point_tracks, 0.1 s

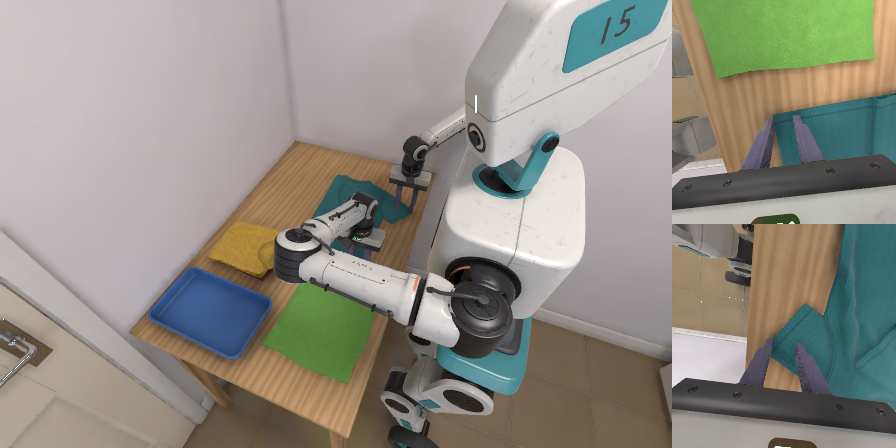R 250 -59 1216, 2 67 74, -92 -27 27, 40. L 72 128 1047, 1 68 73, -92 -27 27, 33. Base. Camera 1662, -1 -68 -74
0: (408.0, 181.7, 1.128)
1: (411.3, 208.9, 1.208)
2: (395.3, 204.7, 1.224)
10: (359.5, 239.2, 0.959)
11: (350.0, 261.2, 1.054)
12: (365.7, 266.3, 1.040)
base: (0.000, 0.000, 0.000)

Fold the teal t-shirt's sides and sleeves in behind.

0: (407.9, 183.8, 1.134)
1: (411.1, 210.8, 1.215)
2: (395.2, 206.5, 1.231)
10: (359.6, 241.6, 0.966)
11: (350.1, 263.2, 1.061)
12: (365.8, 268.3, 1.047)
